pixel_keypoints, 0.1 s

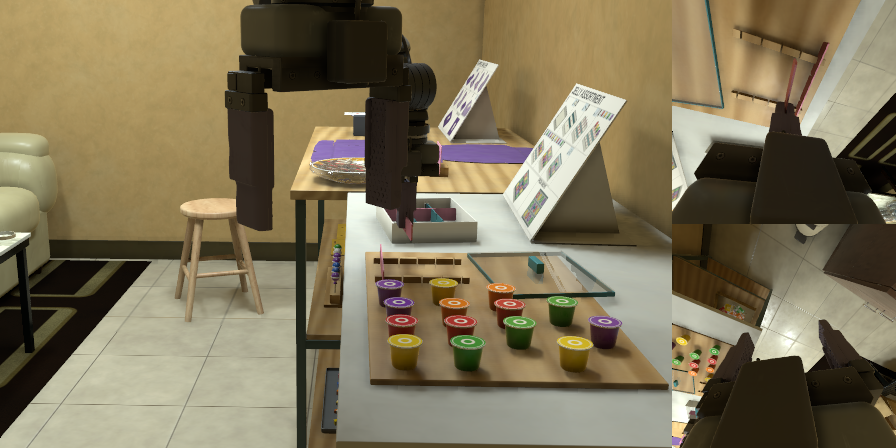R -9 -17 532, -1 97 24, -80 14 -58, 94. L 109 -8 1277, 0 97 24, -100 2 -7, 1. Base. Camera 389, 1 -97 -24

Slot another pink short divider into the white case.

R486180499 L572377519566487518575486520 B500500500
